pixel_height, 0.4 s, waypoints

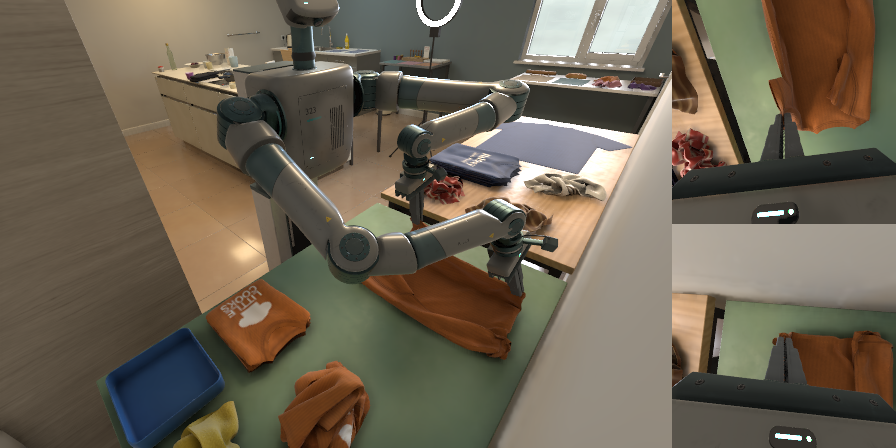R 454 622 566, 41 91 4, -65 33 -68, 3. L 229 537 787, 15 98 10, -73 18 -66, 4. Base. Camera 699, -2 57 82, 100 4 0

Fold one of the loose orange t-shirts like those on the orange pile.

R513295076508499494498 L405226161502487495502 B500500500
